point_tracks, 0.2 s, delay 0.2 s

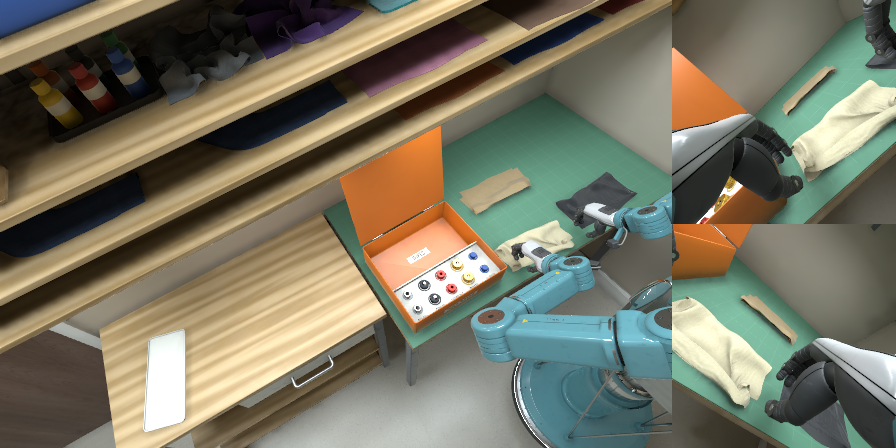R 769 13 1168, 13 48 87, -37 -79 49, 32, tips 15 23 124, 21 70 125, 4 70 125. L 573 115 1140, 10 43 90, 44 79 -42, 31, tips 15 -24 124, 21 -70 126, 4 -70 125. Base. Camera 1178, -16 -54 -83
0: (601.8, 207.0, 1.064)
1: (589.0, 233.8, 1.155)
2: (577.4, 220.5, 1.181)
3: (0.015, 0.023, 0.124)
4: (0.021, 0.070, 0.125)
5: (0.004, 0.070, 0.125)
10: (539.9, 246.3, 1.032)
11: (530.0, 268.1, 1.129)
12: (519.0, 254.1, 1.151)
13: (0.015, -0.024, 0.124)
14: (0.021, -0.070, 0.126)
15: (0.004, -0.070, 0.125)
base: (0.000, 0.000, 0.000)

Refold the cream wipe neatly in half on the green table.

0: (598.4, 198.4, 1.066)
1: (586.9, 226.5, 1.155)
2: (574.4, 213.8, 1.182)
3: (0.015, 0.023, 0.125)
5: (0.004, 0.070, 0.126)
10: (535.6, 238.1, 1.033)
11: (527.7, 262.2, 1.126)
12: (516.0, 248.7, 1.150)
13: (0.015, -0.023, 0.125)
14: (0.022, -0.069, 0.126)
15: (0.004, -0.069, 0.125)
